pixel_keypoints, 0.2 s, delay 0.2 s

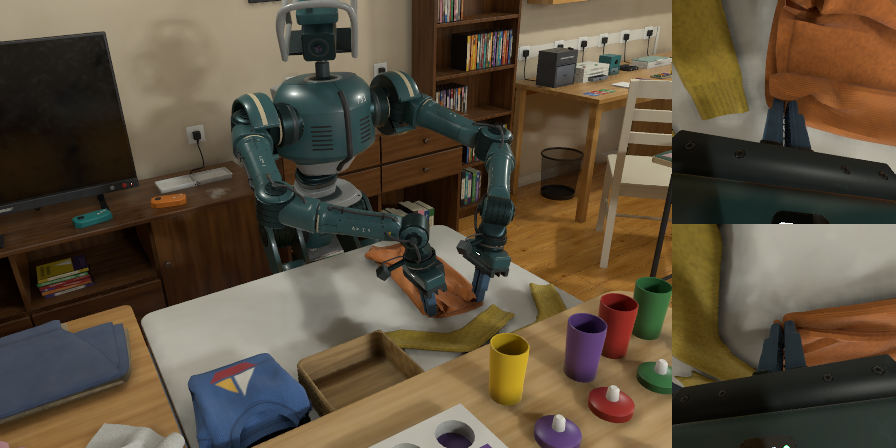R 212 191 1262, 24 85 48, -37 -37 85, 4. L 329 164 1301, -12 93 35, -36 -37 86, 4. Base. Camera 1496, -6 -90 -42

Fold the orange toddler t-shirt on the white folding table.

R584556499595626497589615501 L650529499638596497642602502
